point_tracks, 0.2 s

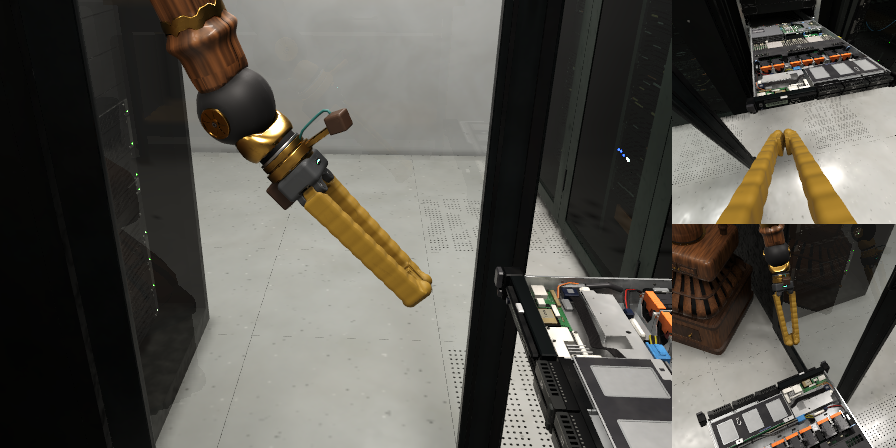R 99 80 808, 69 70 17, -17 38 -91, 0. Camera 1190, -1 -90 -43
0: (347.7, 219.6, 0.788)
1: (411.3, 280.5, 0.818)
2: (410.5, 287.8, 0.799)

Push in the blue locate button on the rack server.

0: (372.9, 232.4, 0.811)
1: (437.0, 288.5, 0.839)
2: (437.2, 295.4, 0.821)
